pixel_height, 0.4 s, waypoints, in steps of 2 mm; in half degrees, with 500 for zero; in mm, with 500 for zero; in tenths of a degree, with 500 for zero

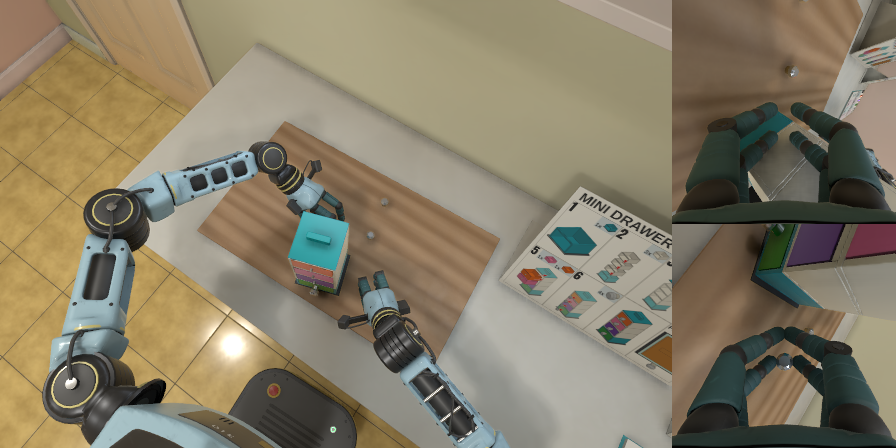R 71 932 215, -15 74 65, -16 -67 72, 0, tips 18 -6 130, 19 7 130, -19 17 131, -19 -16 131. L -13 923 362, 61 69 -39, 68 -71 -20, 12, tips 19 14 131, 19 -14 131, -19 -15 131, -19 14 131. Base. Camera 1855, 0 93 36, 100 0 0

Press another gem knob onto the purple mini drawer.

R338311461509465459500t500502499i500497498m500496498r500504499 L331222466500500500501t500500500i500500500m500500500r500500500 B500500500
